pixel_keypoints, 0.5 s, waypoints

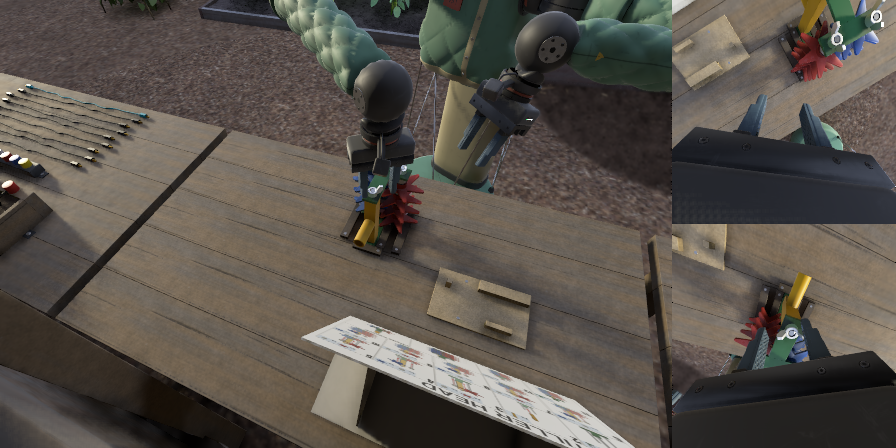R 84 -70 689, 6 61 79, -99 16 -5, 46. L 273 -143 695, -30 69 66, -40 -71 57, 47. Camera 698, -6 -61 -79

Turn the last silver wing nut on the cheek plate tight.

R538359528553428524519437524 L673306500
